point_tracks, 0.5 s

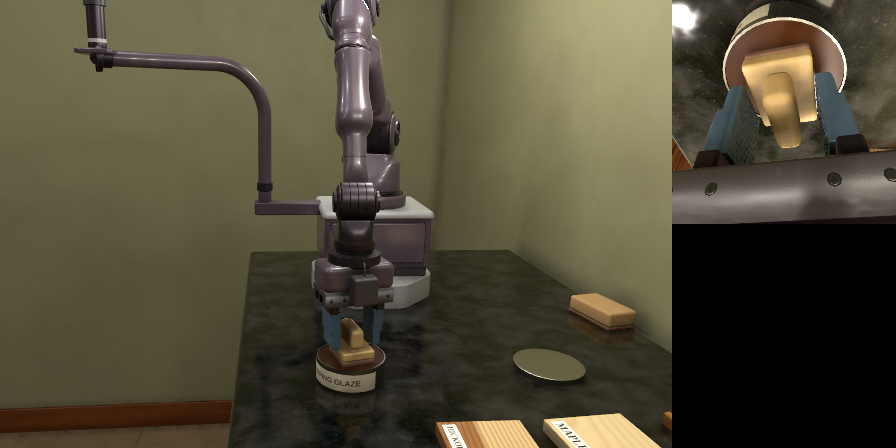R 21 149 750, -2 98 22, 94 -5 33, 45. Camera 375, 2 -98 -22
0: (353.4, 247.4, 0.724)
1: (327.9, 335.9, 0.739)
2: (372.9, 330.4, 0.760)

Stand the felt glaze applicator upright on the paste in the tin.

0: (350.2, 199.3, 0.726)
1: (310.4, 289.7, 0.735)
2: (383.0, 283.0, 0.769)
